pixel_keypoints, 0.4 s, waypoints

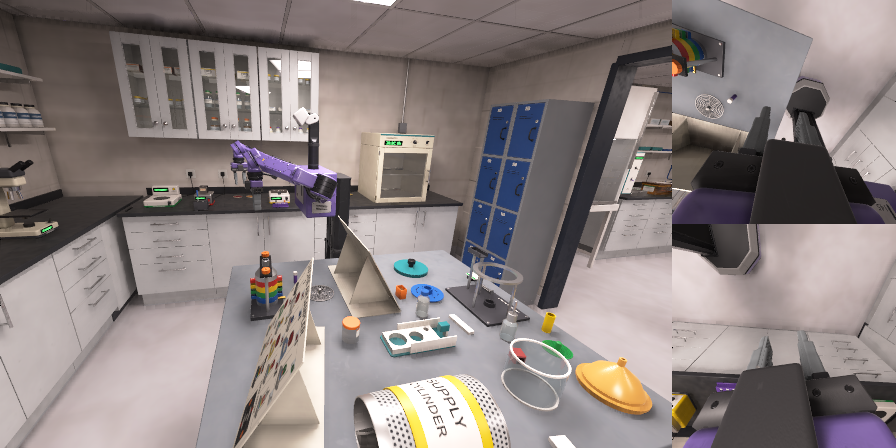R -610 -266 1786, -4 95 32, -87 13 -48, 38. L -355 -80 1259, -3 95 30, -37 -29 88, 38. Base. Camera 646, 4 -95 -32

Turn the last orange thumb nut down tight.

R403408500 L419431507420469508421473508
